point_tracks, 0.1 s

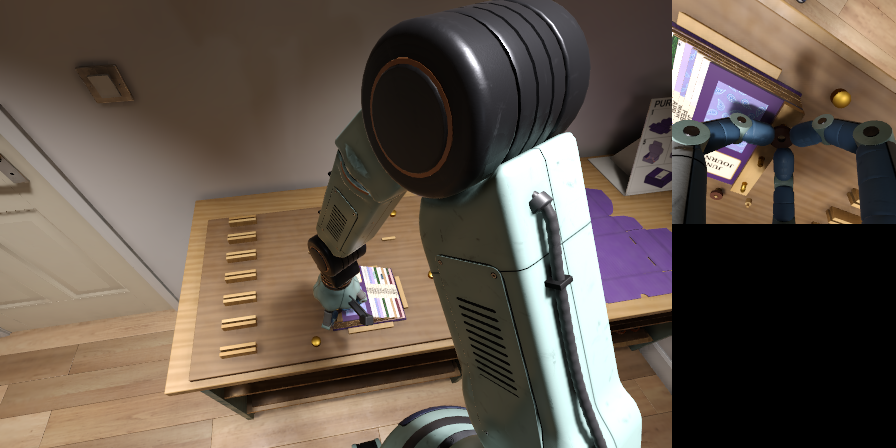R 1 195 714, 0 62 78, -99 12 -9, 16, tips 0 -18 132, 13 7 132, -13 7 132. Base. Head -9 52. Camera 765, 0 -62 -78
0: (335.6, 283.5, 0.620)
1: (343.2, 307.3, 0.716)
2: (327.7, 309.5, 0.713)
3: (0.000, -0.018, 0.132)
4: (0.013, 0.007, 0.132)
5: (-0.013, 0.007, 0.132)
base: (0.000, 0.000, 0.000)
head: (-0.149, 0.900)

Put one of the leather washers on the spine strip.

0: (335.5, 284.0, 0.622)
1: (340.0, 308.1, 0.717)
2: (331.0, 309.4, 0.715)
3: (0.000, -0.014, 0.130)
4: (0.009, 0.005, 0.130)
5: (-0.009, 0.005, 0.129)
